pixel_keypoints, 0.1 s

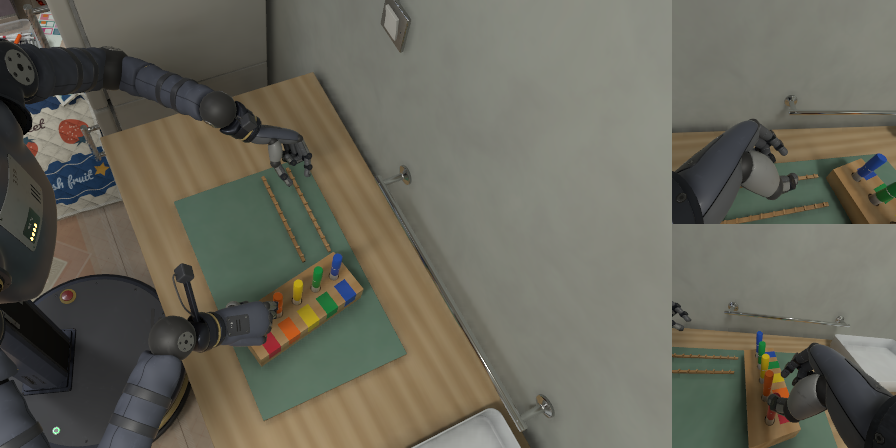R -151 158 1150, 2 -1 100, 100 -7 -3, 17, tips 20 26 125, 15 73 126, 6 44 76, -10 40 66, -22 39 60. L -83 -106 1317, 31 86 40, -83 45 -33, 17, tips 15 -24 125, 15 -69 126, 7 -43 74, -10 -40 66, -22 -39 60. Base. Camera 1302, 9 -46 -88

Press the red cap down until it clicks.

R409637500409623500432621500t548547473i505557483m496562545r496538548l495516532 L442350500455431501467422499t500500500i500500500m500500500r500501500l500500500 B500500500
